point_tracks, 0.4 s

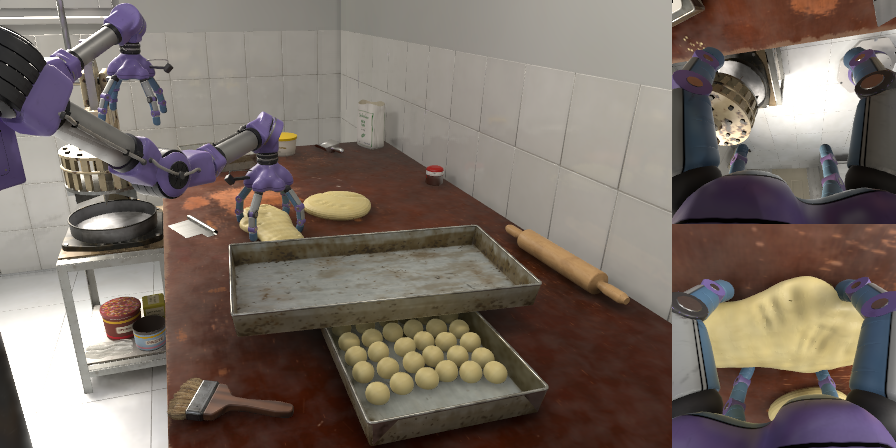R -189 -5 1567, 0 92 39, 37 -36 86, 173, tips 0 -97 179, 98 0 178, -1 95 178, -90 0 179. L -632 -349 1699, -9 91 41, 80 31 -51, 195, tips 0 110 179, 110 0 179, 0 -110 179, -110 0 179. Camera 621, 0 -92 -39
0: (267.7, 181.9, 1.520)
1: (252.9, 234.0, 1.484)
2: (284.7, 210.1, 1.649)
3: (0.000, -0.097, 0.179)
4: (0.098, 0.000, 0.178)
5: (-0.001, 0.095, 0.178)
6: (-0.090, 0.000, 0.179)
10: (130.6, 72.5, 1.650)
11: (155.0, 118.9, 1.644)
12: (112.6, 104.8, 1.753)
13: (0.000, 0.110, 0.179)
14: (0.110, 0.000, 0.179)
15: (0.000, -0.110, 0.179)
16: (-0.110, 0.000, 0.179)

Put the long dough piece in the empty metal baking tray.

0: (267.9, 182.0, 1.519)
1: (255.1, 232.7, 1.492)
2: (283.3, 211.4, 1.639)
3: (0.000, -0.083, 0.179)
4: (0.099, 0.000, 0.179)
5: (0.000, 0.096, 0.179)
6: (-0.072, 0.000, 0.179)
10: (130.8, 72.5, 1.649)
11: (155.1, 118.9, 1.644)
12: (112.7, 104.8, 1.753)
